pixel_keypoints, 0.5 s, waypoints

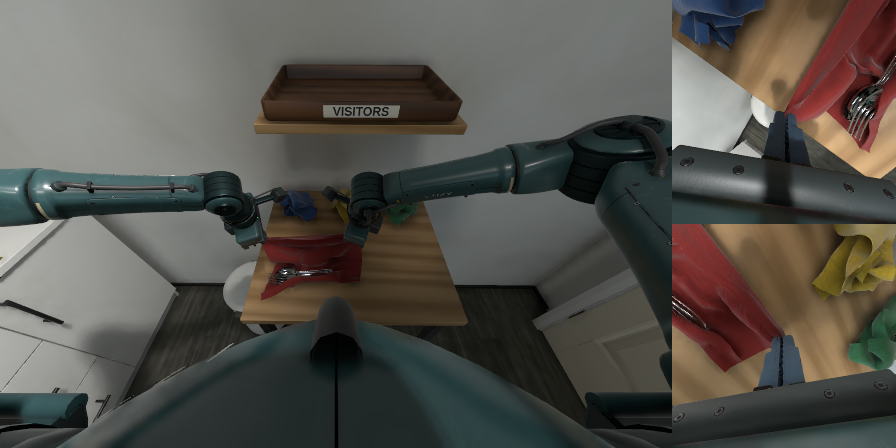R 55 27 585, -1 38 92, 33 -87 36, 2. L -191 31 576, 1 40 92, 31 87 -38, 2. Base. Head 0 48. Camera 536, 0 -67 -74

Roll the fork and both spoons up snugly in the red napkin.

R521474595515512570519500575 L413472606430512580427500584 B500500500 E501500
